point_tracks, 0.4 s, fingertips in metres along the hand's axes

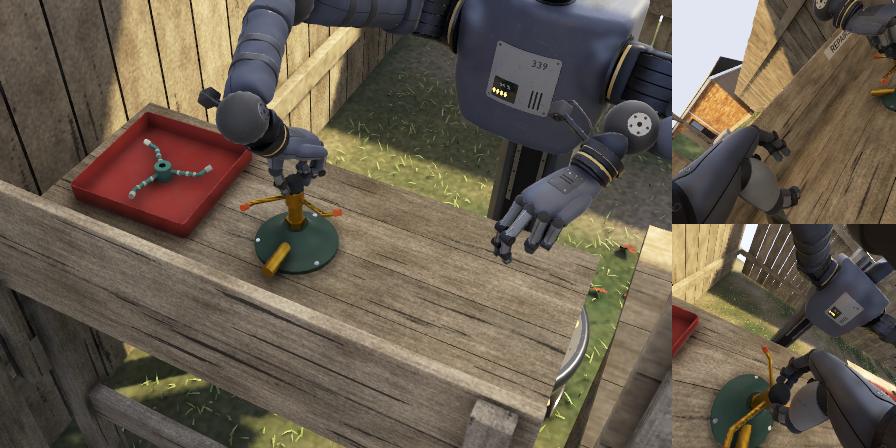R -69 -69 1241, -1 71 71, 69 -51 51, 25, tips 15 27 124, 23 68 125, 6 66 125, -10 40 65, -21 39 59. L 257 34 1066, -27 82 51, 78 -12 61, 44, tips 15 -18 124, 24 -76 125, 6 -76 126, -10 -40 66, -22 -39 60. Camera 980, 1 -70 -71
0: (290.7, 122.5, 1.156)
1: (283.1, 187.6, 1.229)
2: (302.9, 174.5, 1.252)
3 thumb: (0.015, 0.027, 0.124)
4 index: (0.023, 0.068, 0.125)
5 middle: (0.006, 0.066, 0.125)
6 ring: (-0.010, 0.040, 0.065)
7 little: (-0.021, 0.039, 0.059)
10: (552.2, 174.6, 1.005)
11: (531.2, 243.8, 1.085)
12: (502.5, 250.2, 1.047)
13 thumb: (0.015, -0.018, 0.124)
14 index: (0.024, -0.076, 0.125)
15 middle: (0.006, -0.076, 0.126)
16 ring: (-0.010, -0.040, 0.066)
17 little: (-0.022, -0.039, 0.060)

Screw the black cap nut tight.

0: (290.9, 122.3, 1.157)
1: (284.6, 181.4, 1.240)
2: (301.4, 180.3, 1.243)
3 thumb: (0.020, 0.064, 0.108)
4 index: (0.022, 0.048, 0.119)
5 middle: (0.005, 0.047, 0.117)
6 ring: (-0.010, 0.040, 0.061)
7 little: (-0.020, 0.039, 0.055)
10: (552.0, 174.3, 1.005)
11: (531.1, 243.5, 1.085)
12: (502.4, 249.9, 1.047)
15 middle: (0.006, -0.077, 0.126)
17 little: (-0.022, -0.040, 0.059)
